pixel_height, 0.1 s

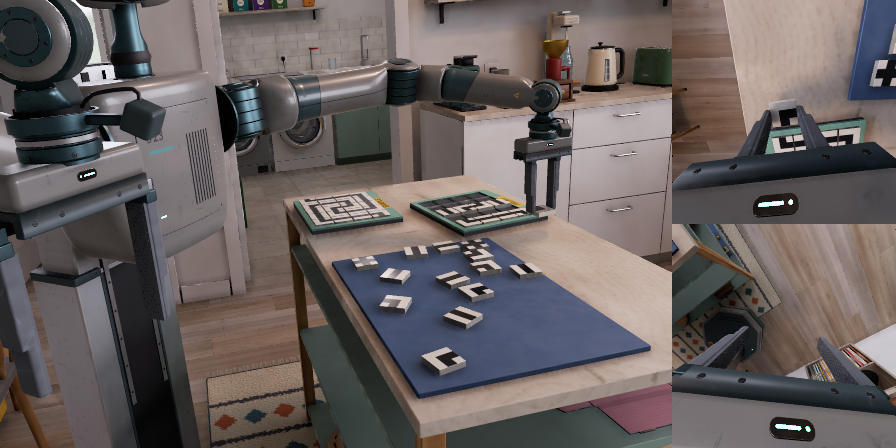R -227 250 481, 0 100 0, -45 0 -89, 128. L 460 443 1390, 0 100 1, -94 0 -34, 47. Base. Camera 509, -2 31 95, 100 7 0

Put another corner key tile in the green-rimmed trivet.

R101338259 L540204067499500501490 B500500500
